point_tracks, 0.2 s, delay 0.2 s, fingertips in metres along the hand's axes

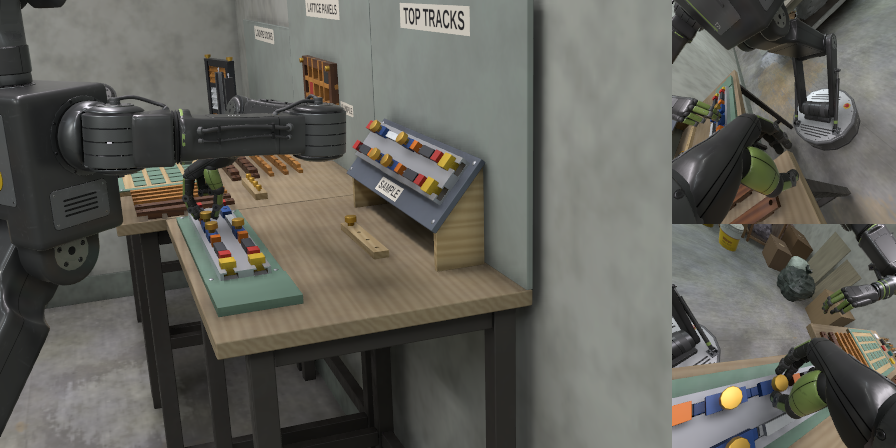R -260 -24 1744, 7 96 27, -90 -6 43, 23, tips 15 28 124, 24 65 125, 6 66 125, -10 40 66, -21 39 60. L -528 -70 1968, 6 96 28, -20 -26 94, 30, tips 15 -24 124, 24 -69 125, 6 -70 125, -10 -40 66, -21 -39 60. Base. Camera 516, -6 -96 -28
0: (198.9, 152.6, 1.712)
1: (214.4, 211.8, 1.735)
2: (196.5, 210.7, 1.754)
3 thumb: (0.015, 0.028, 0.124)
4 index: (0.024, 0.065, 0.125)
5 middle: (0.006, 0.066, 0.125)
6 ring: (-0.010, 0.040, 0.066)
7 little: (-0.021, 0.039, 0.060)
10: (94.6, 140.1, 1.935)
11: (102.4, 189.8, 1.992)
12: (101.2, 194.9, 1.945)
13 thumb: (0.015, -0.024, 0.124)
14 index: (0.024, -0.069, 0.125)
15 middle: (0.006, -0.070, 0.125)
16 ring: (-0.010, -0.040, 0.066)
17 little: (-0.021, -0.039, 0.060)
base: (0.000, 0.000, 0.000)

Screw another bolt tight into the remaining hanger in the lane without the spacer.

0: (198.8, 152.5, 1.711)
1: (210.4, 210.8, 1.745)
2: (199.5, 211.4, 1.745)
3 thumb: (0.017, 0.056, 0.114)
4 index: (0.022, 0.051, 0.122)
5 middle: (0.005, 0.052, 0.120)
6 ring: (-0.010, 0.040, 0.063)
7 little: (-0.021, 0.039, 0.057)
10: (94.3, 139.9, 1.935)
11: (102.1, 189.5, 1.992)
12: (100.9, 194.6, 1.945)
